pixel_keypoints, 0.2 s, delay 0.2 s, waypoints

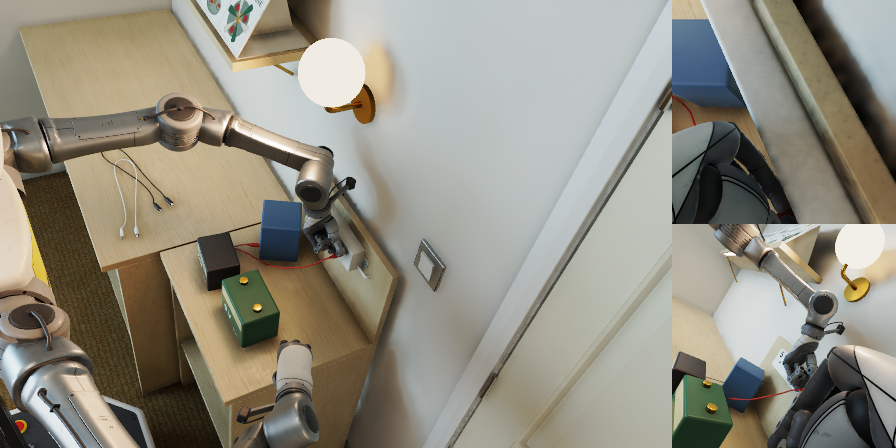R -107 283 1286, -16 22 96, 14 -96 24, 0, tips 23 48 87, 19 51 134, 6 47 80, -11 43 72. L 4 79 1552, 43 88 21, 43 0 -90, 0, tips 18 -40 122, 19 -60 123, 7 -49 68, -11 -46 60. Base. Camera 2153, 13 -68 -73

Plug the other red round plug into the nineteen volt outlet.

R454703501448711501449696501t500499500i500501501m500499501r500500500 L482482501505545499500545503t502478489i504520488m500500500r500500500 B500500500
